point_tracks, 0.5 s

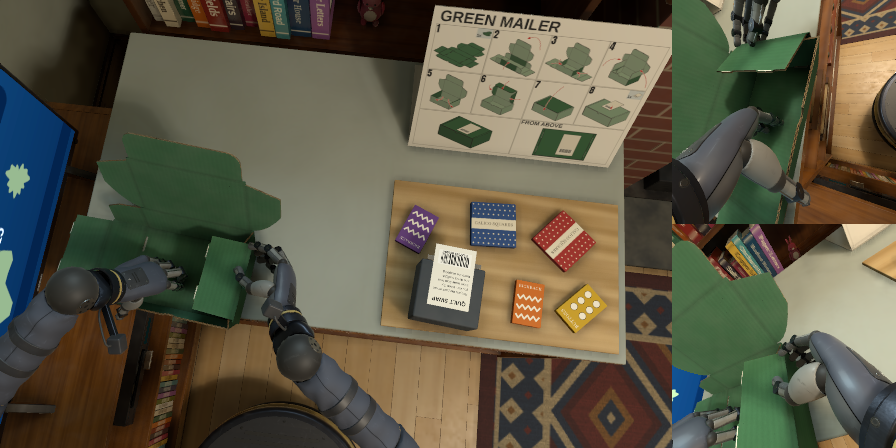R -170 79 979, -82 -25 51, 51 -72 47, 38, tips 18 35 122, 26 86 126, 3 89 125, -13 84 121, -27 89 109. L -354 142 1016, -24 38 89, -81 44 -40, 96, tips 17 16 122, 21 -104 125, 7 -112 123, -12 -107 122, -28 -103 103. Base. Camera 1214, 0 -24 -97
0: (294.2, 285.7, 0.918)
1: (234.0, 277.7, 0.966)
2: (252.3, 254.1, 0.993)
3: (0.018, 0.035, 0.122)
4: (0.026, 0.086, 0.126)
5: (0.003, 0.089, 0.125)
6: (-0.013, 0.084, 0.121)
7: (-0.027, 0.089, 0.109)
10: (145.5, 279.2, 0.909)
11: (121.3, 312.4, 0.993)
12: (178.5, 282.6, 1.039)
13: (0.017, 0.016, 0.122)
14: (0.021, -0.104, 0.125)
15: (0.007, -0.112, 0.123)
16: (-0.012, -0.107, 0.122)
17: (-0.028, -0.103, 0.103)
base: (0.000, 0.000, 0.000)

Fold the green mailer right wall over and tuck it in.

0: (307.3, 291.9, 0.899)
1: (241.6, 288.3, 0.943)
2: (267.2, 252.5, 0.977)
3: (0.015, 0.010, 0.126)
4: (0.021, 0.087, 0.126)
5: (0.004, 0.091, 0.126)
6: (-0.013, 0.087, 0.122)
7: (-0.028, 0.090, 0.109)
10: (149.2, 277.6, 0.926)
11: (121.7, 312.7, 1.003)
12: (178.3, 284.1, 1.056)
13: (0.016, 0.015, 0.121)
15: (0.004, -0.121, 0.122)
17: (-0.028, -0.104, 0.102)
